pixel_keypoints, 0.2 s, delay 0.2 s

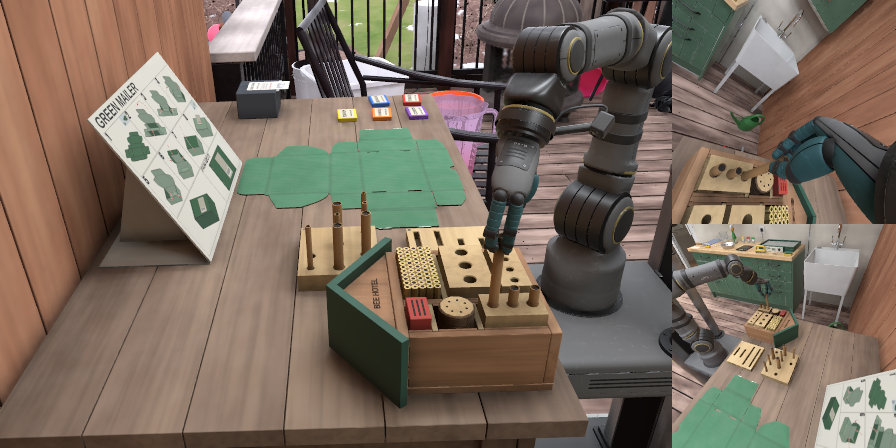R 193 19 692, -4 88 47, -49 39 -78, 5, tips 13 32 104, 18 47 105, 3 51 105. Base. Camera 1400, -3 -87 -49

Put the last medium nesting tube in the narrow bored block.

R681431533666565528661576534t500502499i500499500m500499499
